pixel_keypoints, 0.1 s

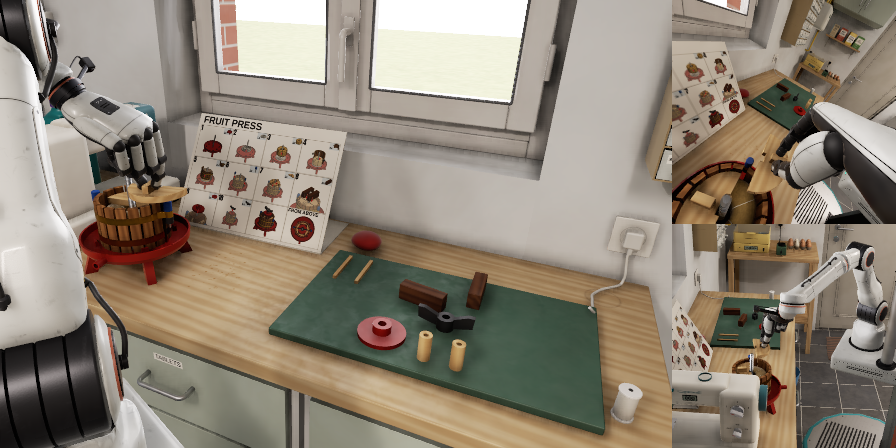R -373 -85 999, 10 81 58, 96 7 -27, 0, tips 24 51 176, 26 80 178, 9 64 89, -15 61 79, -31 59 72. Base. Camera 582, 3 -91 -42

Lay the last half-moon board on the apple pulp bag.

R268354515286436514293437515t504526491i502474489m500499500r500500500l501500501 B500500500
